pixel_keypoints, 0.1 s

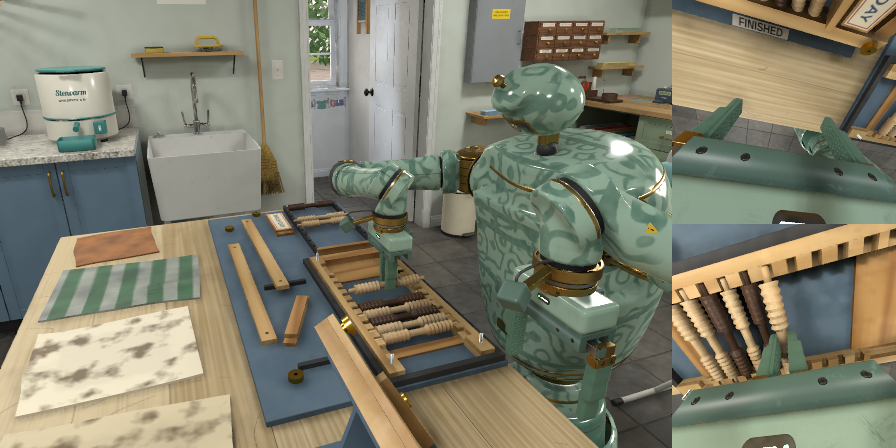R 106 119 1009, 1 93 37, -33 -35 88, 11. L 250 177 581, 1 93 37, -33 -35 88, 110. Base. Camera 1420, -1 -93 -37

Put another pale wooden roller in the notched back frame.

R552507501553591506548585496 L725588501 B500500500
